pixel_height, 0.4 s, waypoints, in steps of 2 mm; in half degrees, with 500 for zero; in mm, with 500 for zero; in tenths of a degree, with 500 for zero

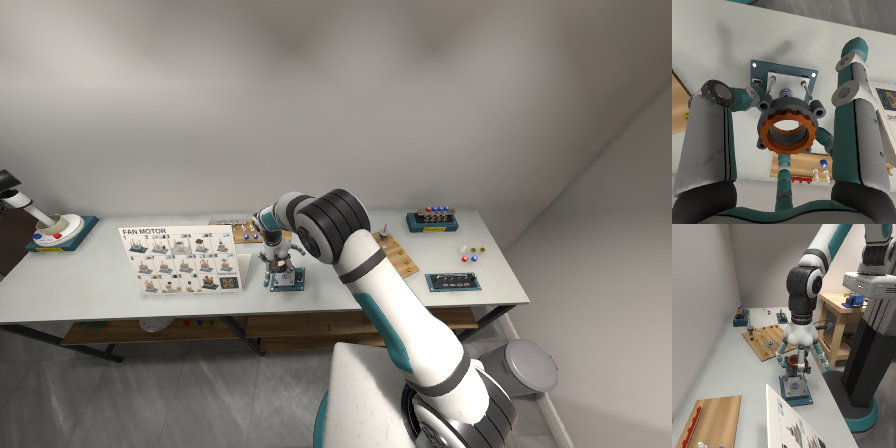R -212 807 484, 1 100 -1, -73 1 68, 82, tips 0 -48 146, 95 -31 143, 29 40 147, -28 40 147, -89 -29 145. Base. Camera 1808, 0 76 65, 100 0 0

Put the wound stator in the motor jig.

R281263497500498501486t500523493i505498496m487482494r513482495l500500500 B499500500
